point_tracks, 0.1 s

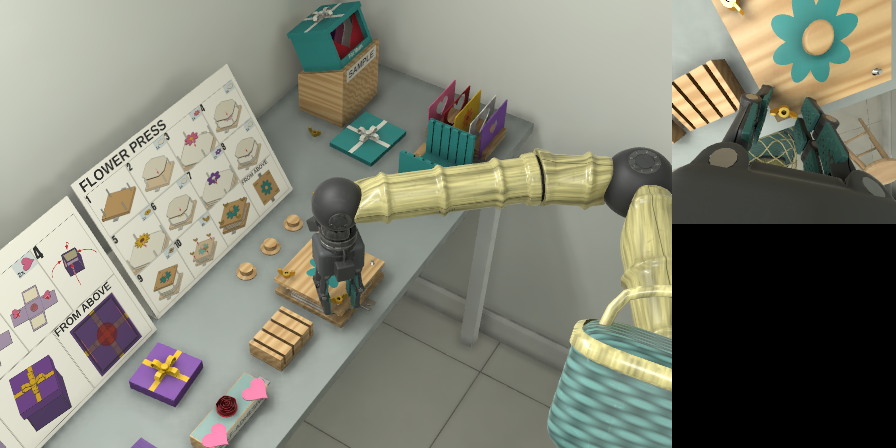R 5 128 1650, 1 69 72, 96 -20 19, 40. Base. Camera 2143, 0 -69 -72
0: (337.2, 249.0, 1.564)
1: (321.5, 297.7, 1.645)
2: (353.6, 290.3, 1.656)
base: (0.000, 0.000, 0.000)

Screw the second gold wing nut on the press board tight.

0: (337.3, 248.7, 1.563)
1: (325.1, 302.7, 1.635)
2: (350.1, 285.5, 1.663)
